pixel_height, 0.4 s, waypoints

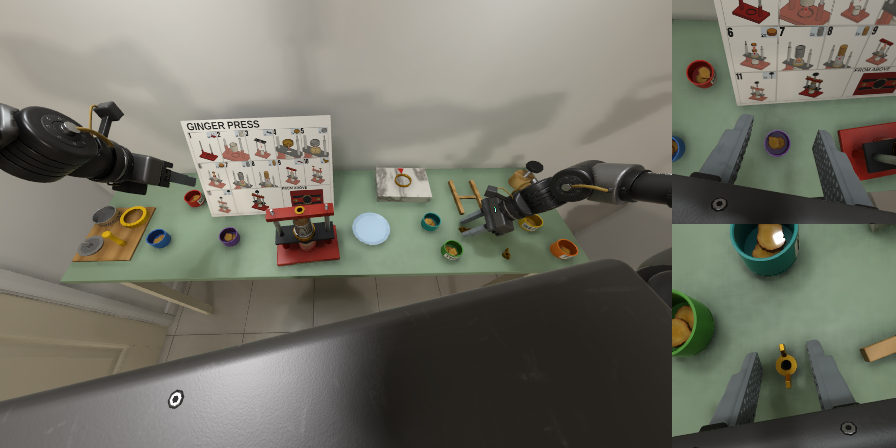R 420 624 369, -49 87 7, 15 1 99, 40. L -352 371 344, 11 85 52, 98 0 -22, 53. Base. Camera 649, 0 85 52, 100 0 0

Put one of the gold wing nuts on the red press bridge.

R464228017500500500500 L176178278 B500500500
